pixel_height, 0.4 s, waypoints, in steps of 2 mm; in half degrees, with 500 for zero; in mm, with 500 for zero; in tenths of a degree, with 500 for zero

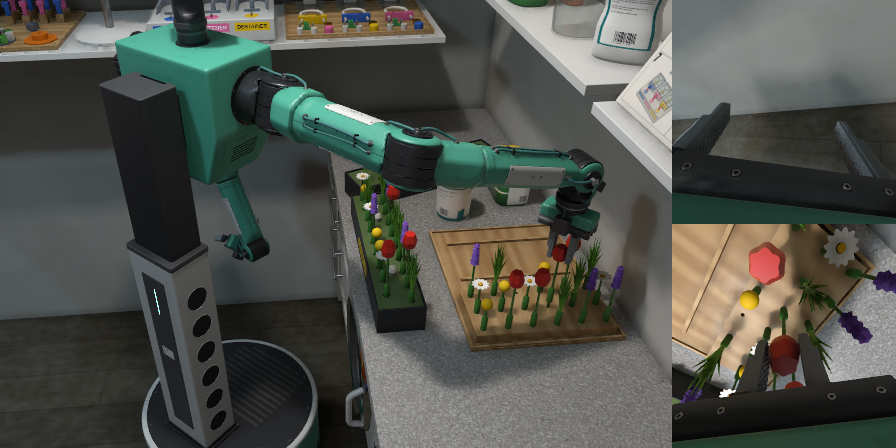R 476 848 1120, -1 100 -1, 76 0 -65, 30. L -396 1352 1864, -54 44 72, 75 64 16, 110. Base. Camera 1939, -1 56 83, 100 2 0

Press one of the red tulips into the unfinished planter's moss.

R546223575499500500470 L230244293500500500500 B500500500
